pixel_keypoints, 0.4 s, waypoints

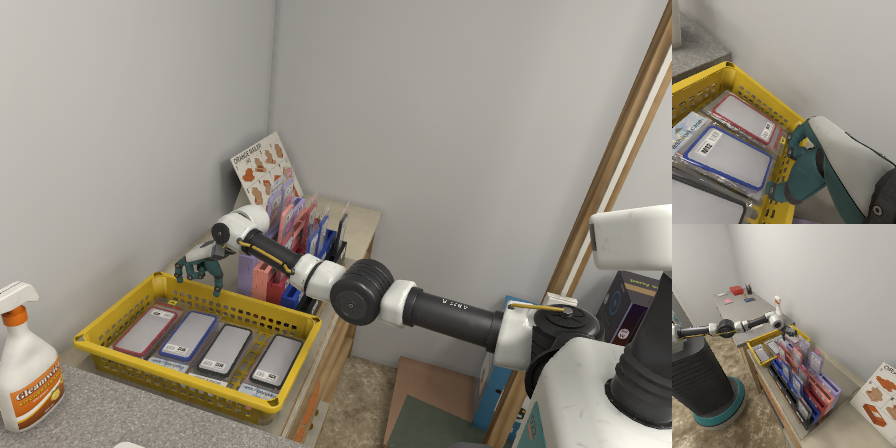R -320 151 1072, -14 88 45, -96 -24 17, 53, tips 15 8 124, 21 42 63, 4 110 125, -10 38 59, -21 38 54. Base. Camera 1650, 13 -88 -45

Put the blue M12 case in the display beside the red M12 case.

R365532493376602494352591493t500500500i500500500m500496500r500500500l501500500 B500500500
